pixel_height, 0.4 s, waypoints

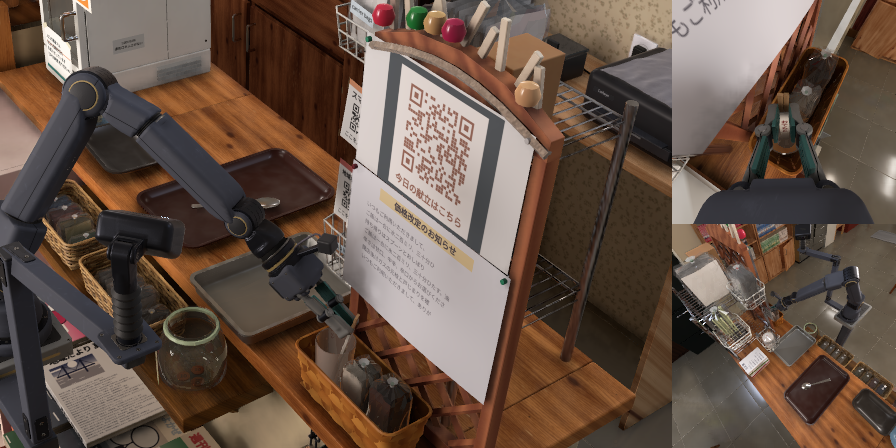R 82 1073 1225, 72 62 -31, -40 0 -92, 12. Camera 1224, 4 58 81, 100 -6 0

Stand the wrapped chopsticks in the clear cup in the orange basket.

R343325143499500499518
